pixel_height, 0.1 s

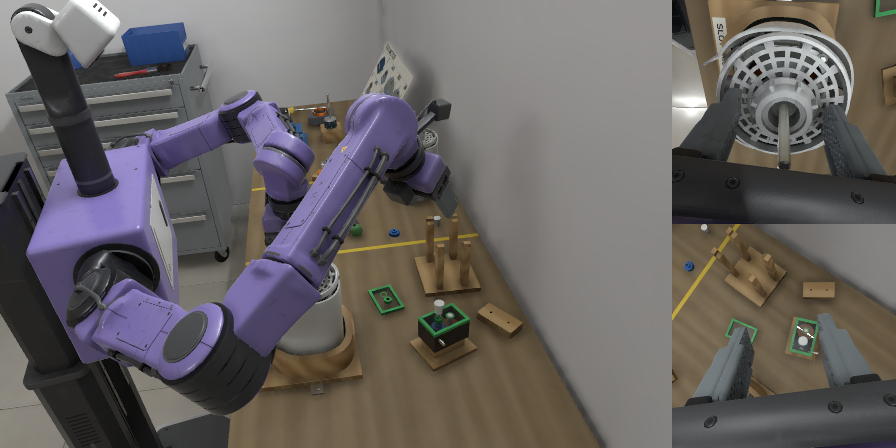R 110 433 701, 37 82 44, 76 0 -65, 58. L -108 558 714, 1 100 0, 100 -1 -6, 72. Base. Camera 763, -5 55 83, 100 9 0

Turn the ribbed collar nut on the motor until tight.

R429200330 L301267205500474500460 B500500500
